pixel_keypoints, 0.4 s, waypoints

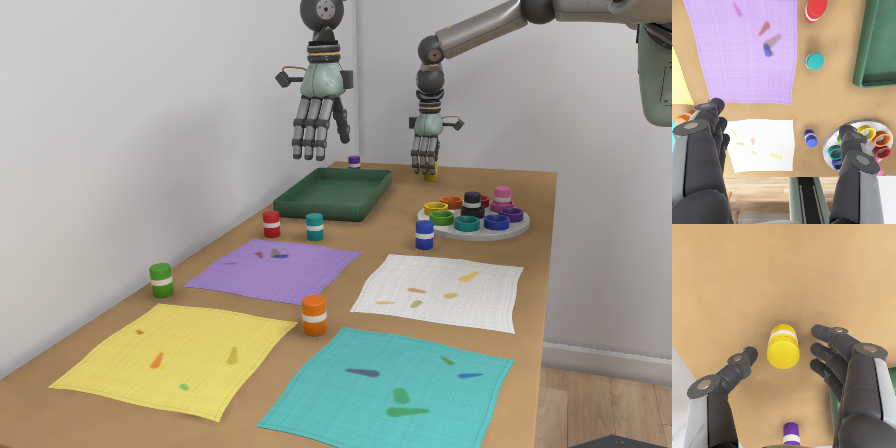R 260 -165 1670, 4 94 33, -44 31 -84, 62, tips 0 -40 145, 23 39 146, 0 39 147, -23 39 147. L -16 -150 1112, 4 95 32, 44 -31 84, 126, tips 0 76 145, 23 -74 147, 0 -74 147, -23 -74 147. Base. Camera 443, -4 -94 -33

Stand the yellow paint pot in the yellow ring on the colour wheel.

R593346499596408493589415506t500514500i500486500m500486500r500486500 L488280500507367500472390500
